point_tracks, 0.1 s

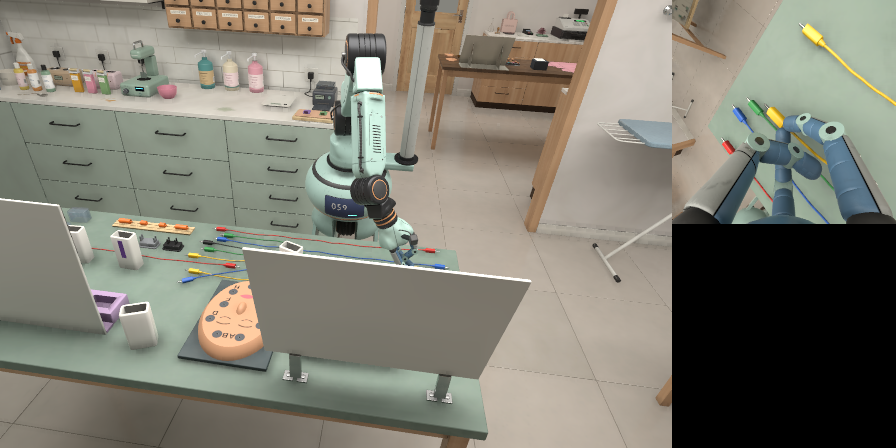R 207 113 1133, 49 78 38, -87 43 23, 15, tips 0 29 102, 8 3 144, -8 4 144. Base. Camera 755, 4 -84 -54
0: (391.8, 230.3, 1.087)
1: (417.1, 261.9, 1.129)
2: (405.5, 267.1, 1.137)
3: (0.000, 0.029, 0.102)
4: (0.008, 0.003, 0.144)
5: (-0.008, 0.004, 0.144)
base: (0.000, 0.000, 0.000)

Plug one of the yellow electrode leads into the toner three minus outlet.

0: (393.8, 222.7, 1.063)
1: (410.5, 259.9, 1.110)
2: (403.5, 262.6, 1.110)
3: (0.000, 0.028, 0.102)
4: (-0.001, 0.002, 0.140)
5: (0.000, 0.003, 0.140)
